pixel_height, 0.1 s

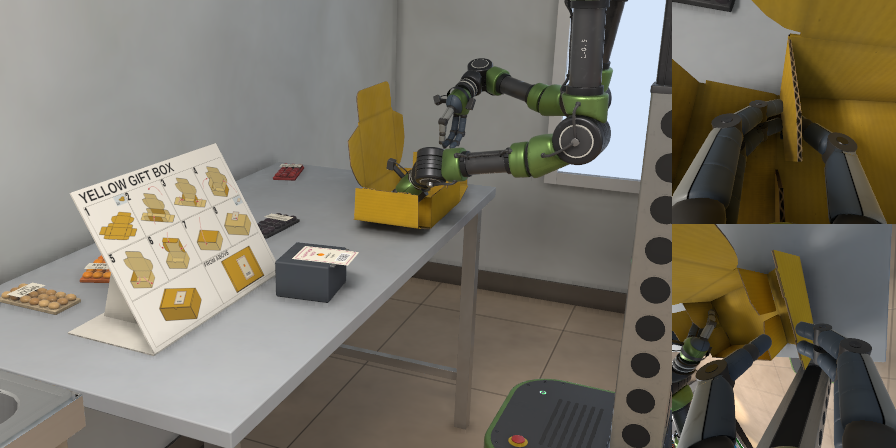R 307 486 2217, -31 89 -33, 53 45 72, 27, tips 0 -23 145, 12 21 147, -12 21 146. L 114 607 1939, -62 70 36, 47 -4 88, 0, tips 0 8 144, 12 -8 146, -12 -6 146. Base. Camera 632, 0 31 95, 100 0 0

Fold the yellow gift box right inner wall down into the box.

R448149113479512516501t500501501i500501500m500500500 L381214017501500502501t500485492i500512495m500511495 B500500500
